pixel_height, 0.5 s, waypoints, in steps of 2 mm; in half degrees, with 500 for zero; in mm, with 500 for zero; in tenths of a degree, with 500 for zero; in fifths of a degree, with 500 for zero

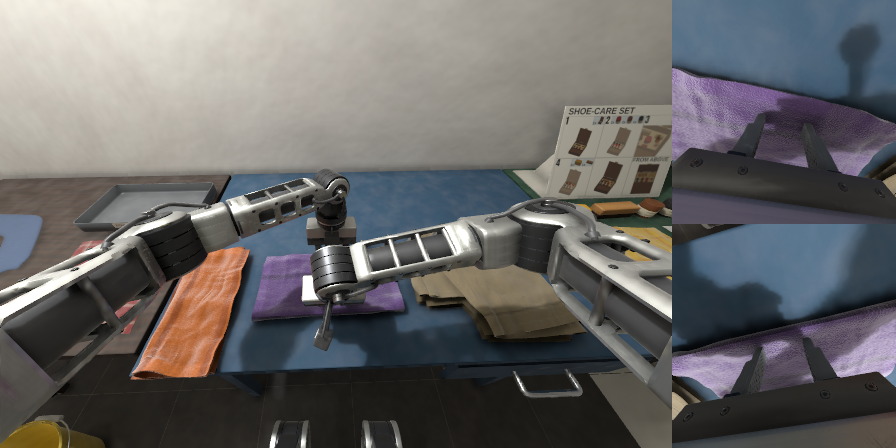R -5 475 232, -1 97 26, -100 0 -4, 50. L -10 475 340, 0 98 -18, 100 0 4, 50. Base. Head 0 45. Camera 1287, 0 71 71, 100 0 0

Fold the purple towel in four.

R333302401500500500500 L331262401500500500500 E500500
